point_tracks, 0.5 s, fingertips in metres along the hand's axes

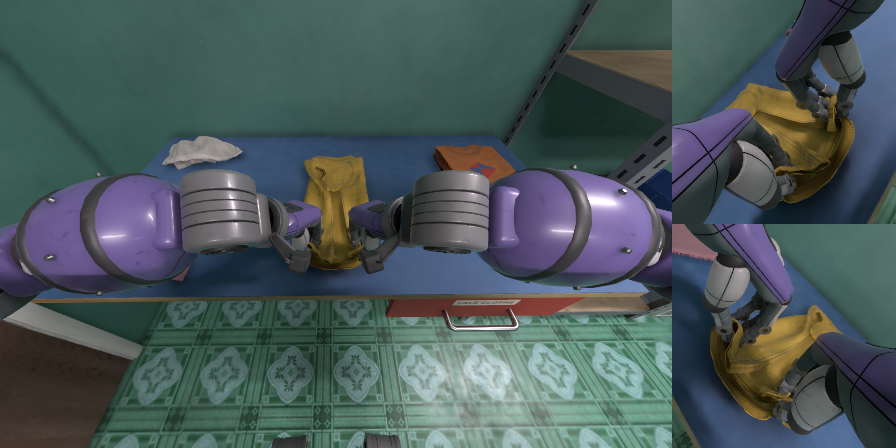R 50 49 425, -1 65 76, -42 -69 58, 0, tips 15 43 122, 20 59 125, 3 58 125, -13 54 122. L -53 49 424, 0 65 76, -42 69 -59, 0, tips 17 -44 122, 22 -59 125, 5 -57 124, -13 -52 122. Base. Head 0 49. Camera 1180, 0 -66 -75
0: (369.4, 203.7, 0.334)
1: (364.2, 252.9, 0.419)
2: (358.9, 244.8, 0.431)
3 thumb: (0.015, 0.043, 0.122)
4 index: (0.020, 0.059, 0.125)
5 middle: (0.003, 0.058, 0.125)
6 ring: (-0.013, 0.054, 0.122)
10: (299.1, 203.6, 0.333)
11: (304.3, 252.9, 0.418)
12: (309.5, 244.9, 0.430)
13 thumb: (0.017, -0.044, 0.122)
14 index: (0.022, -0.059, 0.125)
15 middle: (0.005, -0.057, 0.124)
16 ring: (-0.013, -0.052, 0.122)
base: (0.000, 0.000, 0.000)
head: (-0.002, 0.849)

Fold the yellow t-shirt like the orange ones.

0: (370.4, 163.1, 0.320)
1: (365.5, 226.1, 0.398)
2: (360.0, 219.0, 0.411)
3 thumb: (0.021, 0.078, 0.101)
4 index: (0.020, 0.036, 0.114)
5 middle: (0.004, 0.046, 0.119)
6 ring: (-0.013, 0.053, 0.122)
10: (297.2, 163.5, 0.320)
11: (302.4, 226.5, 0.398)
12: (308.0, 219.4, 0.411)
13 thumb: (0.021, -0.078, 0.101)
14 index: (0.020, -0.035, 0.115)
15 middle: (0.005, -0.046, 0.118)
16 ring: (-0.013, -0.053, 0.122)
